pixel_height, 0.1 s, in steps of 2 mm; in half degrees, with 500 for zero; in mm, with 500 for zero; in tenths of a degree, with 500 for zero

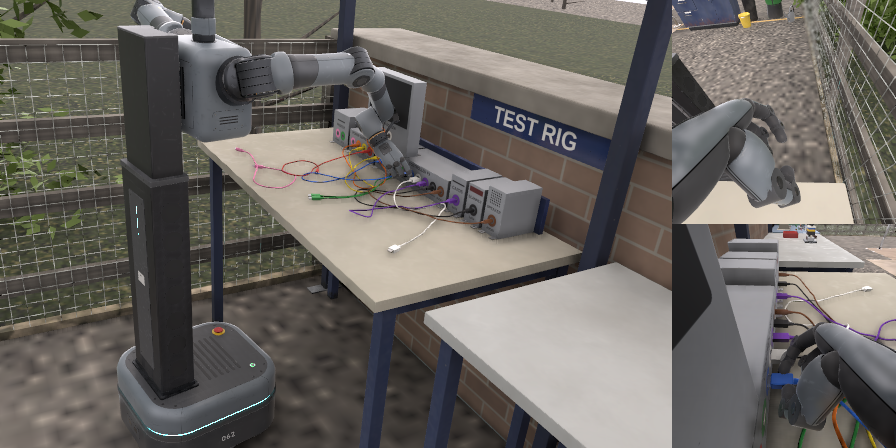R 279 684 1941, 54 83 16, 20 5 -98, 1, tips 11 33 107, 25 57 111, 6 45 63, -14 43 57. L -434 579 2242, -25 88 40, 64 -16 75, 18, tips 17 -22 108, 26 -70 109, 6 -44 75, -13 -40 67. Base. Camera 1568, 3 41 91, 100 -7 0

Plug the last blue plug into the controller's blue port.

R406176440500499500499t509521489i498477483m500500500r500500500 L206107494500500500501t500500500i501500500m500500500r500500500 B500500500
